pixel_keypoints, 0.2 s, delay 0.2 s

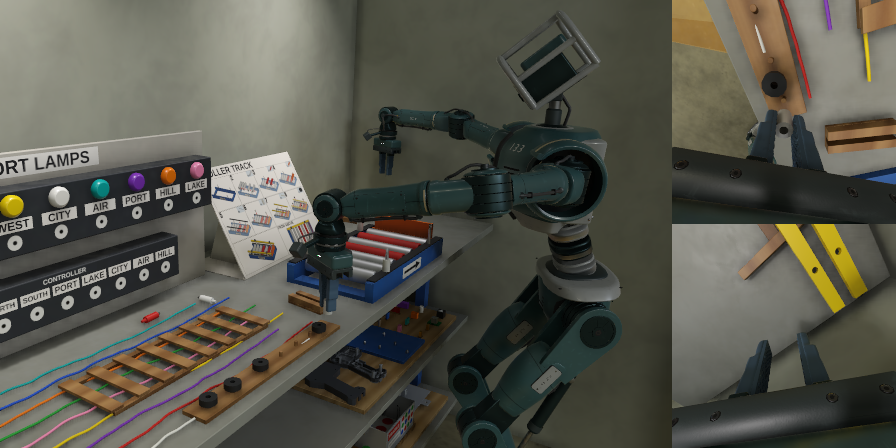R 187 -199 2220, -4 96 26, -56 -24 79, 30. L -17 164 1224, -4 96 27, -49 -25 84, 17. Base. Camera 1365, 4 -96 -27

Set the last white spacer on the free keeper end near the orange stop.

R550372500 L502468504498549501503555507 B500500500
